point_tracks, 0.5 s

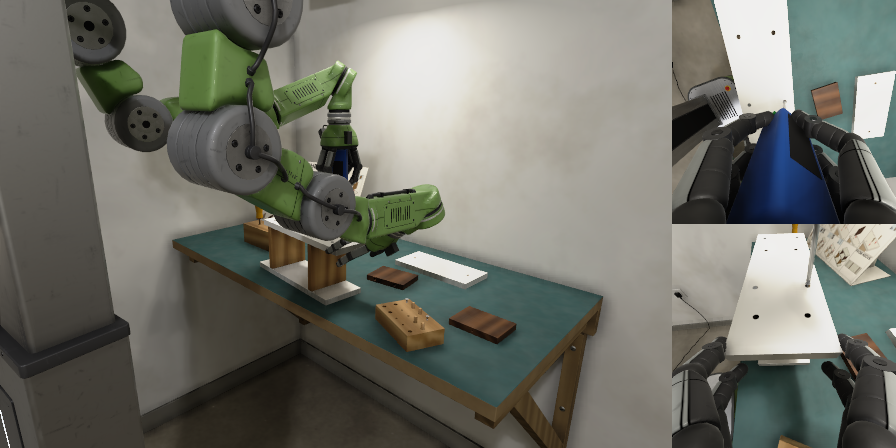R 48 66 1056, -50 40 77, 78 -17 60, 118, tips 19 -69 146, 18 64 147, -18 54 149, -18 -53 148. L 9 -107 1117, 0 96 27, 85 -14 50, 17, tips 21 15 144, 18 -19 145, -18 -17 145, -18 17 145. Base. Camera 503, 0 -96 -28
0: (383.0, 231.0, 0.964)
1: (332.4, 256.1, 1.015)
2: (374.7, 244.3, 1.098)
3: (0.019, -0.069, 0.146)
4: (0.018, 0.064, 0.147)
5: (-0.018, 0.054, 0.149)
6: (-0.018, -0.053, 0.148)
10: (338.3, 135.1, 1.085)
11: (344.4, 181.4, 1.127)
12: (332.3, 182.7, 1.108)
13: (0.021, 0.015, 0.144)
14: (0.018, -0.019, 0.145)
15: (-0.018, -0.017, 0.145)
16: (-0.018, 0.017, 0.145)
base: (0.000, 0.000, 0.000)

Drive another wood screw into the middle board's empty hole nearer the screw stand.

0: (383.3, 231.4, 0.966)
1: (335.8, 255.6, 1.022)
2: (372.5, 245.3, 1.094)
3: (0.019, -0.043, 0.150)
4: (0.018, 0.025, 0.148)
5: (-0.018, 0.025, 0.147)
6: (-0.018, -0.024, 0.147)
10: (338.2, 143.4, 1.092)
11: (341.5, 189.6, 1.129)
12: (334.2, 190.4, 1.118)
13: (0.019, -0.017, 0.125)
14: (0.015, 0.029, 0.113)
15: (-0.018, 0.030, 0.112)
16: (-0.021, -0.030, 0.112)
